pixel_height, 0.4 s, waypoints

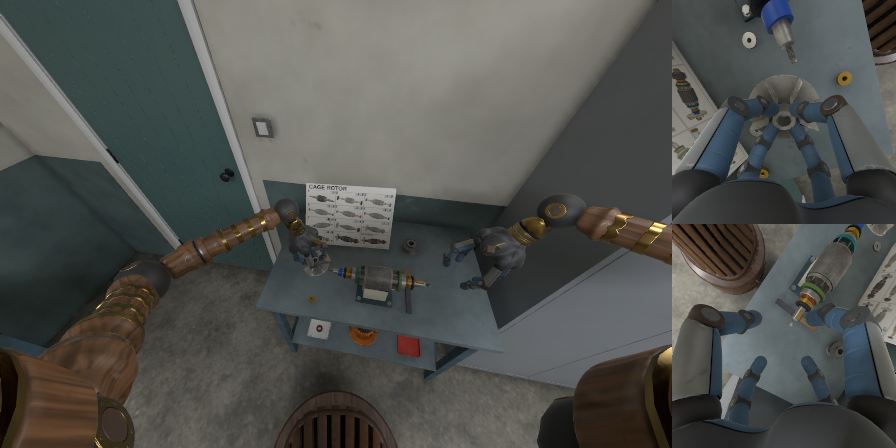R 396 608 379, -42 91 0, 28 13 95, 90, tips 0 -55 179, 55 0 179, 0 54 179, -54 0 179. L -90 786 543, 28 96 -5, 18 -10 -98, 27, tips 0 24 178, 23 0 177, 0 -23 177, -24 0 177. Base. Head 0 46. Camera 896, 0 72 69, 100 0 0

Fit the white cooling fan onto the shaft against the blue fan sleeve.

R462270287500500500501t500500500i500500500m500500500r500500500 L313260124490499449485t500486492i479500488m500521488r522500488 B500500500 E499501
